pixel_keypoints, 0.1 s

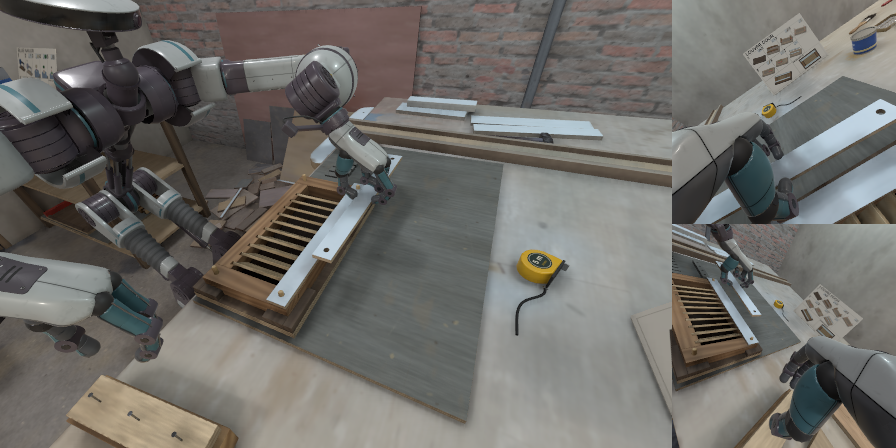R -275 147 386, 8 76 65, 99 -11 1, 53, tips 21 21 153, 30 94 155, 6 95 155. L 66 -55 693, 8 77 64, -89 -22 39, 19, tips 25 -31 134, 27 -84 135, 8 -56 78. Base. Camera 525, -8 -76 -65

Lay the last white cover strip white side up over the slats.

R217582500250678500312668500t500500500i500500500 L500391504499461499508464508t502478491i503521490m500500500 B500500500
